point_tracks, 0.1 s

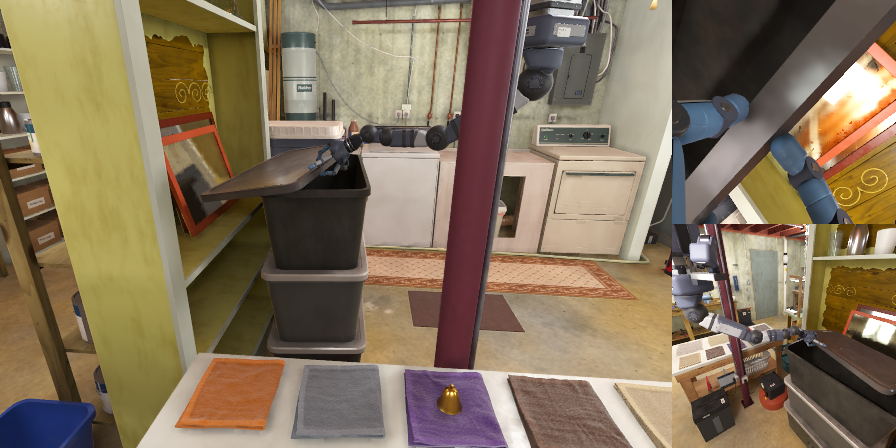R -77 -251 1566, -82 41 40, -49 -86 -12, 20, tips 0 -43 146, 114 -1 130, 6 -7 136, -99 5 141. Base. Camera 677, 0 -94 -35
0: (340.3, 149.3, 1.518)
1: (319.1, 167.5, 1.568)
2: (314.3, 159.1, 1.563)
3: (0.000, -0.043, 0.146)
4: (0.114, -0.001, 0.130)
5: (0.006, -0.007, 0.136)
6: (-0.099, 0.005, 0.141)
base: (0.000, 0.000, 0.000)

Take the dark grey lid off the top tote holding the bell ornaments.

0: (336.8, 151.6, 1.515)
1: (315.1, 168.4, 1.566)
2: (312.0, 163.0, 1.564)
3: (0.000, 0.014, 0.112)
4: (0.115, -0.001, 0.129)
5: (0.000, -0.041, 0.082)
6: (-0.102, -0.002, 0.140)
